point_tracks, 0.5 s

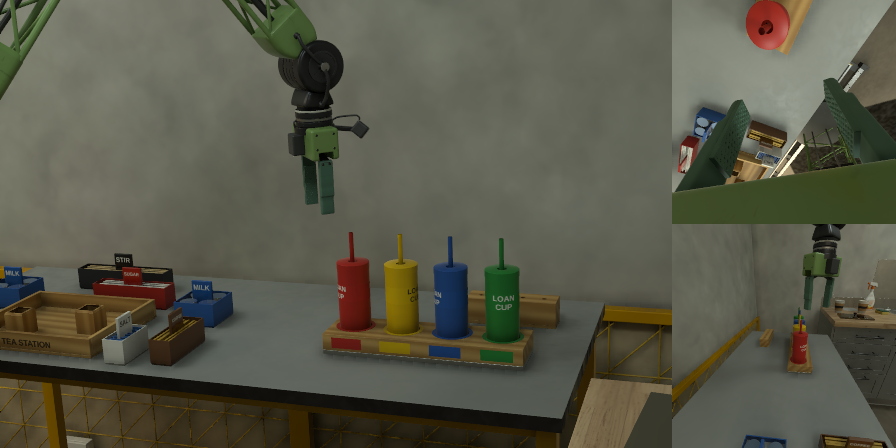R -29 -34 1804, 6 97 25, 33 21 -92, 77. Base. Camera 675, -5 -97 -24
0: (314.1, 135.4, 1.775)
1: (309.8, 198.1, 1.849)
2: (327.4, 209.0, 1.760)
base: (0.000, 0.000, 0.000)

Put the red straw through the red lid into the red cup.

0: (299.5, 134.4, 1.761)
1: (294.1, 197.0, 1.841)
2: (313.3, 209.4, 1.740)
